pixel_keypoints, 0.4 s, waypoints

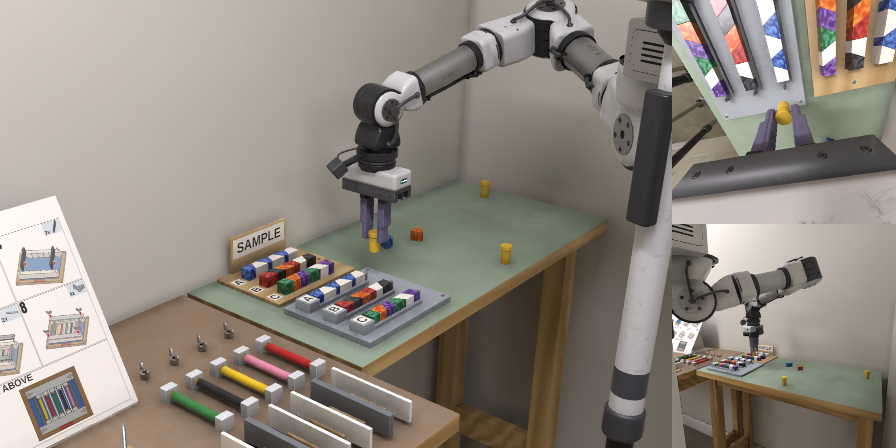R 67 15 1632, -1 93 36, -77 -24 59, 21. Base. Camera 701, 1 -93 -36

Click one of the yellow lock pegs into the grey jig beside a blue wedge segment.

R532417496539521497522514495 B500501500
